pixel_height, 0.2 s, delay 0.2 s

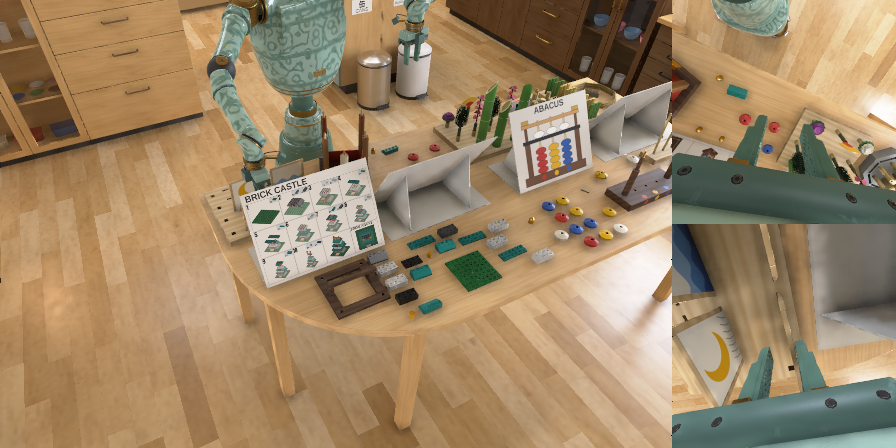R -271 1055 1252, 0 100 0, 48 -1 -88, 28. L 275 879 1843, 0 100 0, 80 0 60, 40. Base. Camera 1209, -1 69 72, 100 2 0

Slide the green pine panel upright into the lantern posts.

R259194155500500500472 L410059330 B500500500
